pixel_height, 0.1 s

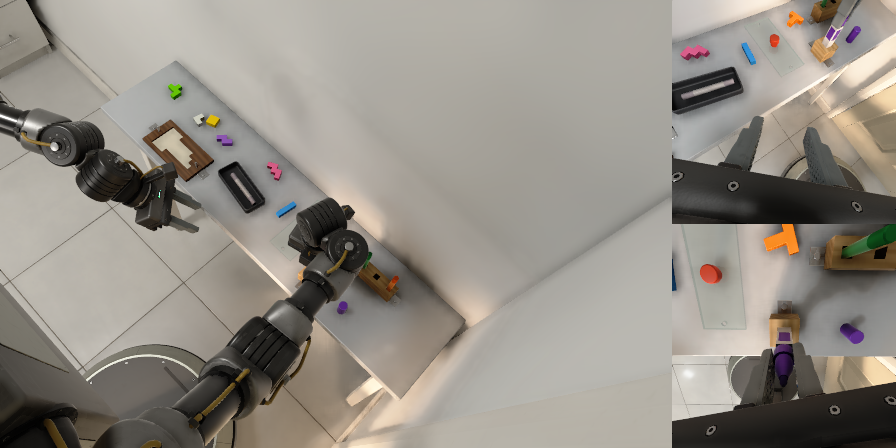R 69 1021 391, 0 100 0, 87 0 -50, 21. L -194 971 464, 64 77 1, 2 0 -100, 46. Base. Camera 1129, 11 90 43, 99 -12 0

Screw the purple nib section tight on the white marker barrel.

R312261108500552500479 L192216157 B500500500
